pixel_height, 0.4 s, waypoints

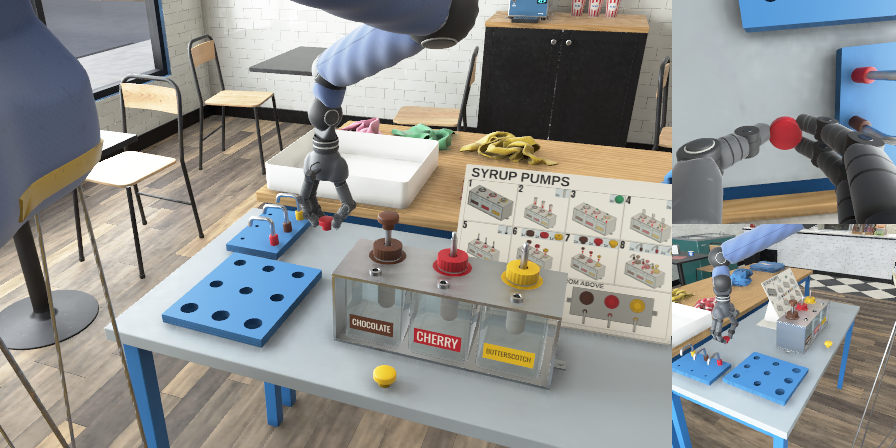R -33 644 1344, -1 100 3, -85 -2 52, 27, tips 0 -26 175, 15 23 177, -15 24 178. Base. Camera 727, -1 44 90, 100 2 0

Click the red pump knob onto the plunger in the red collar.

R356202171499495501485t500531486i500475490m500475490 B500500500
